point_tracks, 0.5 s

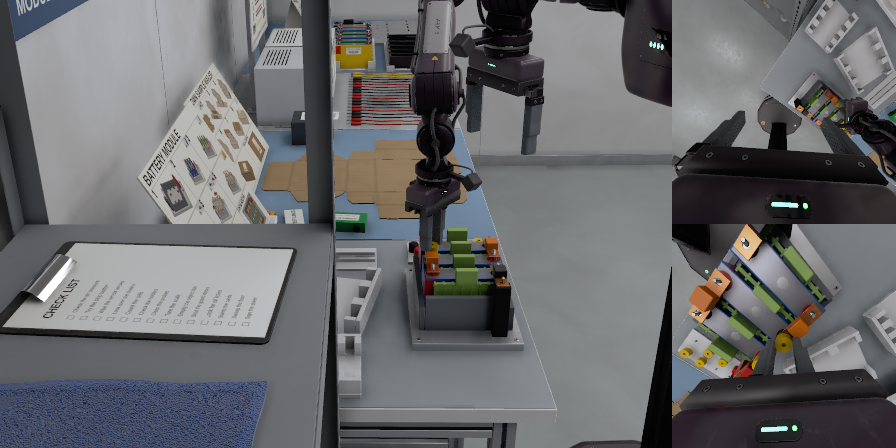R 180 32 1526, 2 91 42, -67 32 -67, 24. L 242 -132 1193, 2 91 42, -51 -35 78, 110. Base. Camera 829, -2 -91 -42
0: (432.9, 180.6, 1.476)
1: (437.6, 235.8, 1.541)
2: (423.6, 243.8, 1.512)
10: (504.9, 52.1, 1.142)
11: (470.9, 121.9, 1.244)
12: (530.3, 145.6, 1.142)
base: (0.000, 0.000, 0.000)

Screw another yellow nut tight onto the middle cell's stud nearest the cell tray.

0: (433.1, 181.3, 1.475)
1: (440.1, 239.4, 1.529)
2: (421.9, 241.3, 1.523)
10: (505.1, 52.2, 1.142)
11: (471.1, 122.1, 1.243)
12: (530.5, 145.7, 1.142)
